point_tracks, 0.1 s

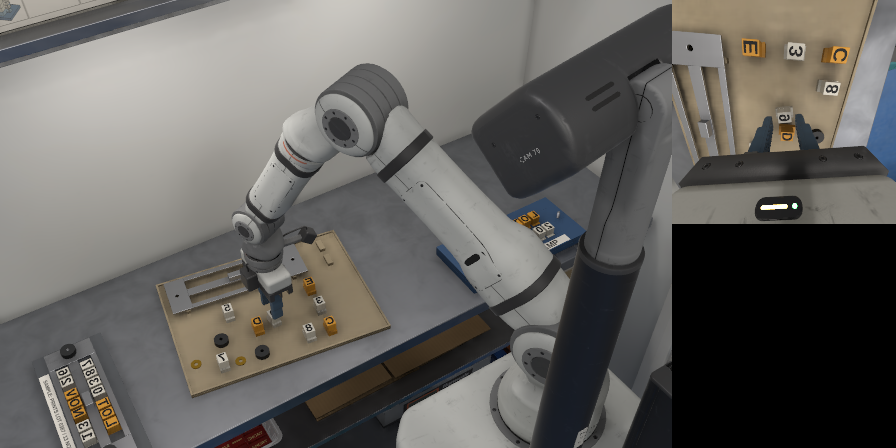R -121 153 1461, 4 73 69, 52 57 -63, 32. Base. Camera 1159, -4 -73 -68
0: (264.1, 260.1, 1.379)
1: (264.5, 295.6, 1.478)
2: (277.4, 313.1, 1.445)
base: (0.000, 0.000, 0.000)

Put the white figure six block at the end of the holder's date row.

0: (265.0, 263.0, 1.384)
1: (265.3, 298.2, 1.483)
2: (278.2, 315.7, 1.450)
